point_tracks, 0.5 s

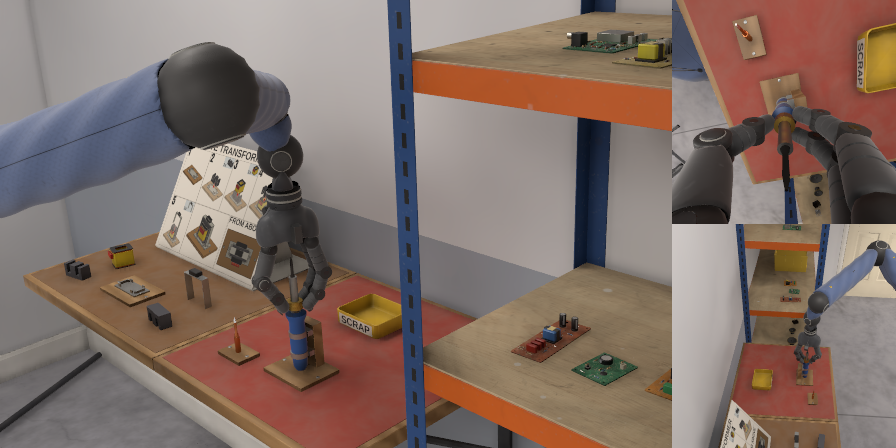R -74 132 1558, 7 93 35, 90 -21 38, 20, tips 0 -23 177, 15 20 178, -15 20 178. Base. Camera 800, -7 -94 -34
0: (287.0, 234.9, 1.516)
1: (282.7, 300.9, 1.550)
2: (303.7, 295.2, 1.565)
3: (0.000, -0.023, 0.177)
4: (0.015, 0.020, 0.178)
5: (-0.015, 0.020, 0.178)
base: (0.000, 0.000, 0.000)

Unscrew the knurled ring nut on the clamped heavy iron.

0: (287.5, 235.0, 1.516)
1: (289.4, 300.1, 1.551)
2: (297.6, 296.1, 1.565)
3: (0.000, 0.001, 0.166)
4: (0.015, 0.003, 0.171)
5: (-0.015, 0.004, 0.171)
